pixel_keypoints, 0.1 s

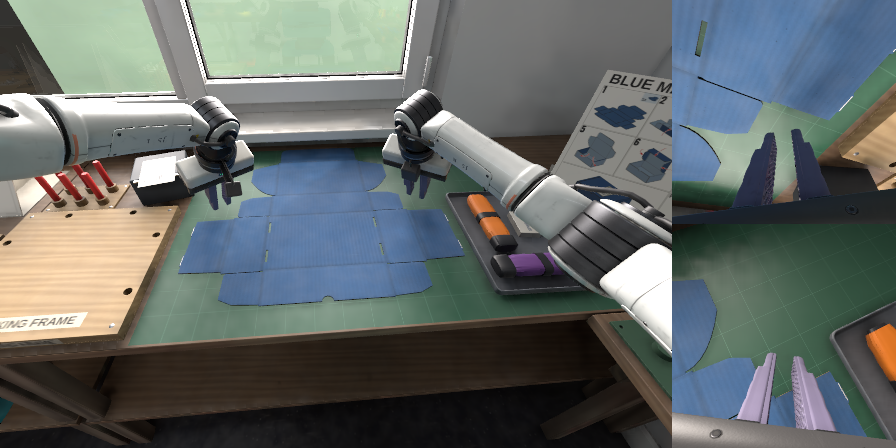R 193 -80 709, 24 36 90, 86 35 -36, 20. L -266 -53 682, -30 39 87, -77 44 -46, 20. Base. Head -5 43. Camera 1228, 0 -73 -69

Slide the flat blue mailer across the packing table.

R578422521569456517585463518 L386436522379480519395470519 B500500500
